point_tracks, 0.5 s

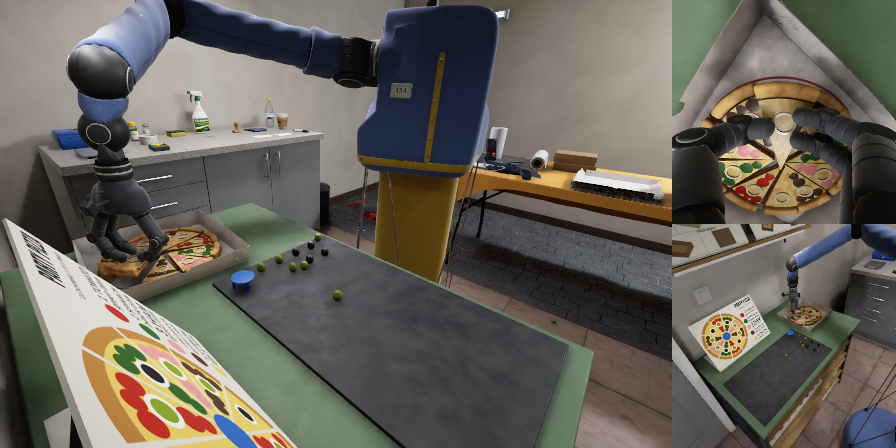R -430 73 672, -5 91 40, -98 -12 14, 17, tips 0 -22 159, 15 18 160, -15 18 160. Base. Camera 394, 2 -91 -41
0: (121.6, 204.5, 0.624)
1: (141.8, 258.2, 0.670)
2: (126.4, 256.0, 0.675)
3: (0.000, -0.022, 0.159)
4: (0.015, 0.018, 0.160)
5: (-0.015, 0.018, 0.160)
base: (0.000, 0.000, 0.000)

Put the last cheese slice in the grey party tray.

0: (123.8, 216.0, 0.632)
1: (140.8, 267.8, 0.679)
2: (131.4, 266.4, 0.682)
3: (0.000, -0.017, 0.156)
4: (0.015, 0.014, 0.158)
5: (-0.015, 0.016, 0.159)
